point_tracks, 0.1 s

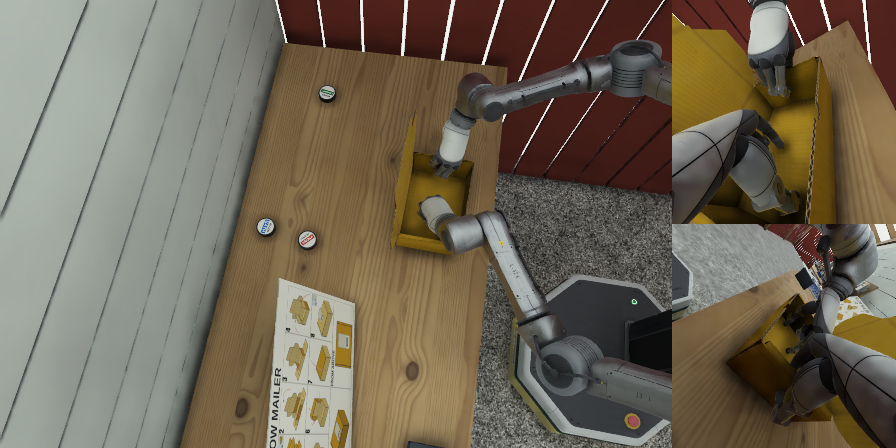R 277 -156 1464, -25 27 93, -22 92 -33, 6, tips 17 35 121, 20 59 120, 6 55 73, -11 47 60. L 263 -7 1439, 6 33 94, 38 86 -33, 46, tips 12 -8 133, 16 -93 134, 7 -47 80, -11 -44 71. Base. Camera 1388, -7 -33 -94
0: (459.0, 147.0, 1.353)
1: (439.2, 160.6, 1.469)
2: (437.7, 169.3, 1.460)
3: (0.017, 0.035, 0.121)
4: (0.020, 0.059, 0.120)
5: (0.006, 0.055, 0.073)
6: (-0.011, 0.047, 0.060)
10: (440.0, 203.8, 1.326)
11: (440.3, 231.3, 1.428)
12: (429.2, 209.8, 1.449)
13: (0.012, -0.008, 0.133)
14: (0.016, -0.093, 0.134)
15: (0.007, -0.047, 0.080)
16: (-0.011, -0.044, 0.071)
base: (0.000, 0.000, 0.000)

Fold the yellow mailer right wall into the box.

0: (457.9, 147.0, 1.366)
1: (438.5, 162.1, 1.481)
2: (437.4, 168.7, 1.474)
3: (0.019, 0.053, 0.116)
4: (0.022, 0.049, 0.116)
5: (0.006, 0.052, 0.073)
10: (439.2, 207.0, 1.340)
11: (438.6, 231.4, 1.445)
12: (430.0, 214.9, 1.461)
13: (0.013, -0.012, 0.133)
14: (0.017, -0.091, 0.135)
